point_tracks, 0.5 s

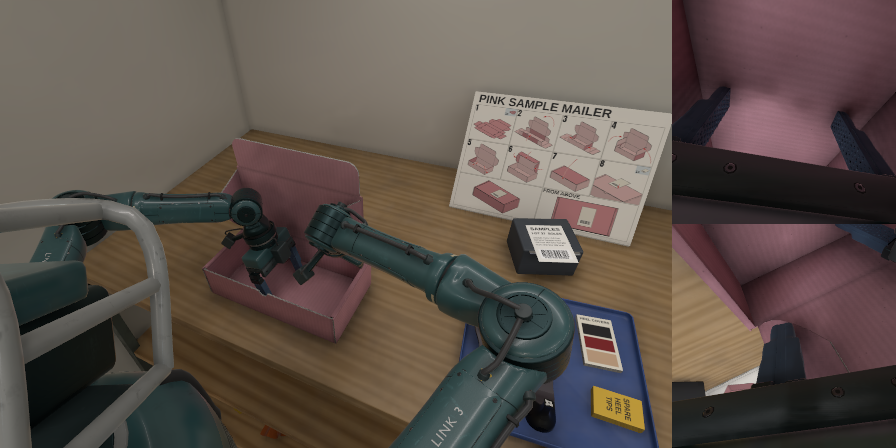R 19 52 815, 14 22 97, -87 -45 22, 0. L -113 134 908, 30 80 51, 46 -59 66, 100. Base. Camera 695, -6 -76 -64
0: (336.4, 238.1, 0.699)
1: (348.9, 251.2, 0.813)
2: (340.2, 246.5, 0.817)
10: (263.3, 240.9, 0.846)
11: (298.6, 264.9, 0.947)
12: (269.0, 302.3, 0.868)
base: (0.000, 0.000, 0.000)

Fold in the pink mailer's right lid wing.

0: (325.4, 229.0, 0.727)
1: (348.6, 239.6, 0.837)
2: (339.8, 236.1, 0.844)
10: (264.1, 245.9, 0.853)
11: (299.0, 269.2, 0.954)
12: (269.6, 306.6, 0.875)
